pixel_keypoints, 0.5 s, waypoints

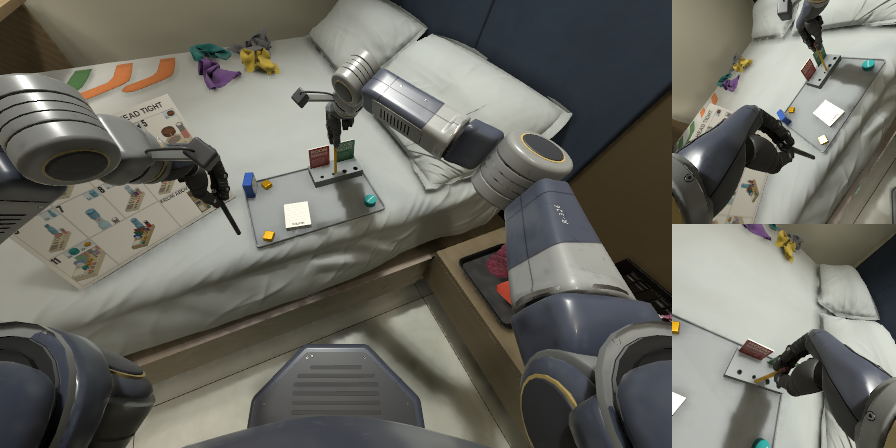R -2 -226 662, 0 57 82, -20 -80 56, 0, tips 15 37 124, 24 52 125, 7 51 125, -10 40 62, -22 40 56. L -215 -49 442, 0 58 82, -8 81 -58, 2, tips 16 -37 124, 24 -54 125, 6 -54 125, -10 -41 61, -21 -40 55. Base. Head 0 54. Camera 763, 0 -58 -82

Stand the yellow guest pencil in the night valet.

R533315350529393372526385374t500504499i499497499m500498499r500500500l500501499 L348374499380463503383454496t501497499i499503499m500501499r500500500l500500500 B500500500
